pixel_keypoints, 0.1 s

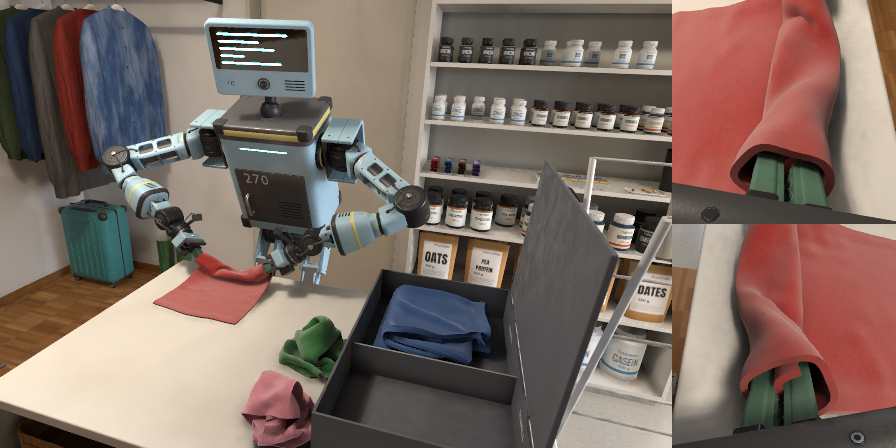R -415 131 1416, 66 72 -20, -20 -8 -98, 3. L -241 158 1357, -82 51 25, 34 9 94, 3. Base. Camera 1467, 4 -94 -35

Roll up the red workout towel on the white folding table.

R348518497371559495370559502 L452547497424575495421576502 B500500500
